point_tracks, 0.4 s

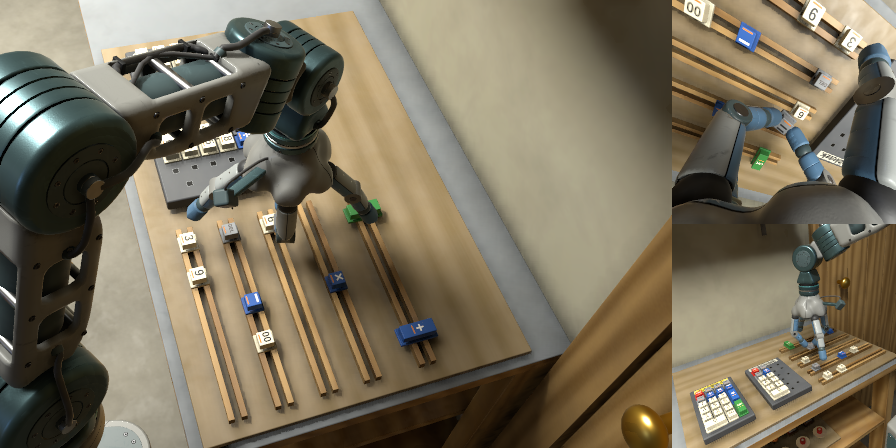R -66 -12 960, -11 53 84, -5 -85 53, 15, tips 0 -17 157, 108 0 151, 0 17 157, -108 0 150. Camera 865, 10 -57 -82
0: (287.4, 155.6, 0.860)
1: (282.5, 225.4, 0.951)
2: (282.2, 202.1, 0.970)
3: (0.000, -0.017, 0.157)
4: (0.108, 0.000, 0.151)
5: (0.000, 0.017, 0.157)
6: (-0.108, 0.000, 0.150)

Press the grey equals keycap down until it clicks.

0: (281.3, 102.1, 0.907)
1: (275.6, 161.0, 1.010)
2: (272.6, 147.9, 1.018)
3: (0.000, -0.014, 0.155)
5: (0.000, 0.012, 0.154)
